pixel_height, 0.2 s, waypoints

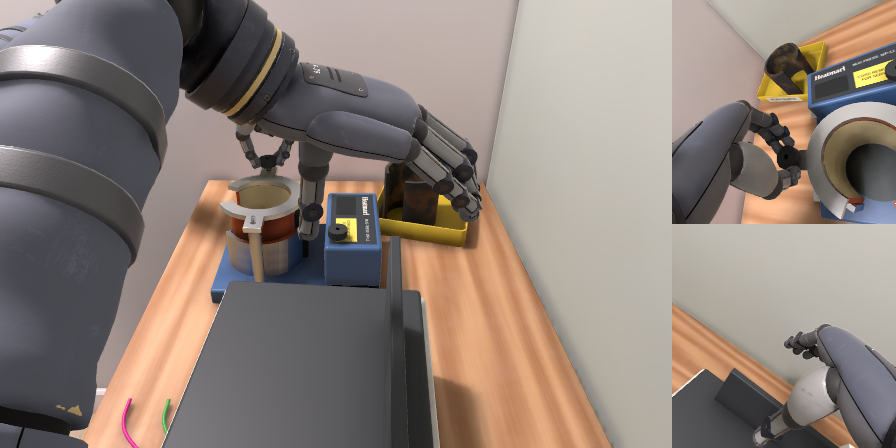R 35 201 340, 21 97 15, 97 -23 11, 96, tips 15 -12 123, 21 106 124, 4 106 125, -13 107 122, -28 104 102. L -112 357 759, 0 100 0, -91 0 -41, 21, tips 15 -28 124, 23 -65 125, 6 -65 125, -10 -43 56, -22 -42 51. Base. Camera 517, 0 54 84, 100 0 0

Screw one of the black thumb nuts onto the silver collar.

R380207316 L266159158500500500485t501488497i499506498m500505498r500500500l500500500 B500500500
